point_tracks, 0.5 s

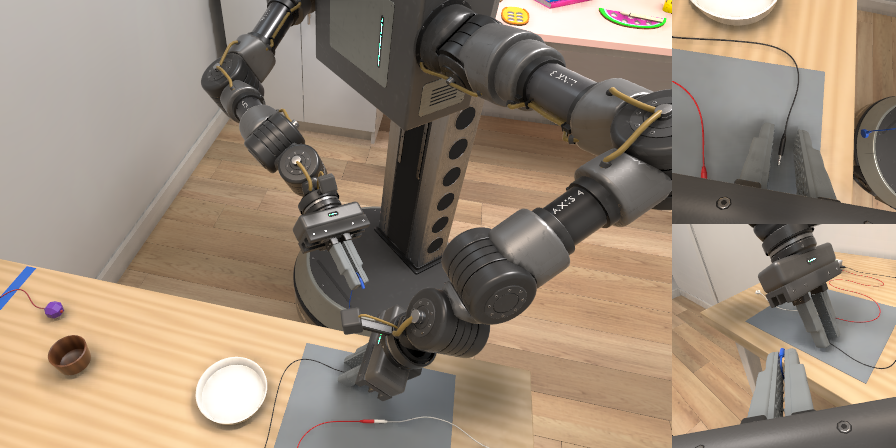R 33 86 771, 42 84 -34, -85 23 -48, 4. L 22 213 726, -51 47 72, 32 -67 67, 20. Camera 682, 2 -70 -71
0: (324.0, 213.6, 0.811)
1: (362.4, 276.1, 0.777)
2: (349.5, 280.6, 0.765)
10: (399.7, 344.7, 0.640)
11: (353.8, 357.5, 0.739)
12: (345.7, 381.3, 0.712)

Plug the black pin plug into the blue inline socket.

0: (324.0, 213.5, 0.811)
1: (361.3, 276.4, 0.775)
2: (350.6, 280.1, 0.766)
10: (399.7, 345.1, 0.640)
11: (351.9, 363.6, 0.732)
12: (347.8, 375.5, 0.719)
